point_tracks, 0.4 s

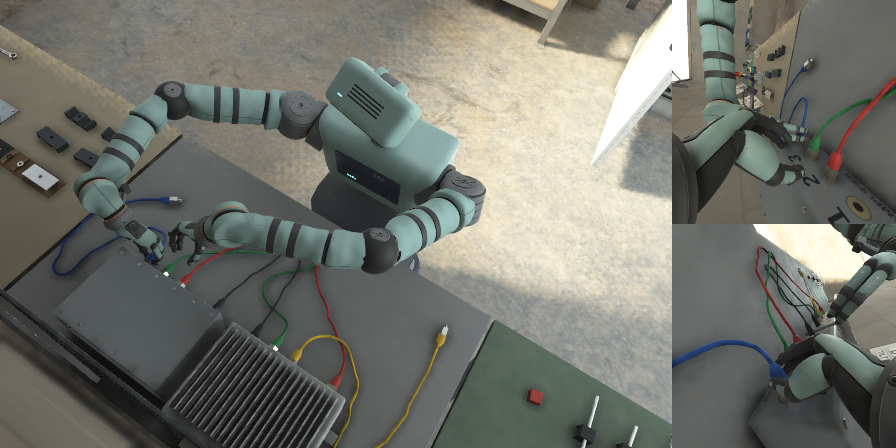R -447 78 1190, -13 68 72, 91 37 -19, 12, tips 14 30 103, 21 55 106, 6 54 106. L -339 67 1107, -42 74 53, 71 63 -32, 34, tips 13 -16 104, 20 -62 105, 5 -63 105. Base. Camera 1141, 9 -53 -85
0: (140.9, 221.3, 1.104)
1: (143.2, 252.9, 1.193)
2: (154.4, 258.0, 1.187)
3: (0.014, 0.030, 0.103)
4: (0.021, 0.055, 0.106)
5: (0.006, 0.054, 0.106)
10: (197.4, 212.8, 1.043)
11: (190.5, 261.1, 1.098)
12: (175.6, 245.3, 1.115)
13: (0.013, -0.016, 0.104)
14: (0.020, -0.062, 0.105)
15: (0.005, -0.063, 0.105)
base: (0.000, 0.000, 0.000)

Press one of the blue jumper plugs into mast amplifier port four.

0: (140.7, 221.0, 1.101)
1: (142.6, 252.4, 1.191)
2: (154.7, 257.9, 1.185)
3: (0.015, 0.028, 0.103)
4: (0.025, 0.057, 0.106)
5: (0.006, 0.057, 0.106)
10: (219.0, 221.5, 1.035)
11: (210.1, 271.1, 1.085)
12: (198.1, 254.3, 1.110)
13: (0.012, -0.016, 0.104)
14: (0.020, -0.063, 0.105)
15: (0.006, -0.063, 0.105)
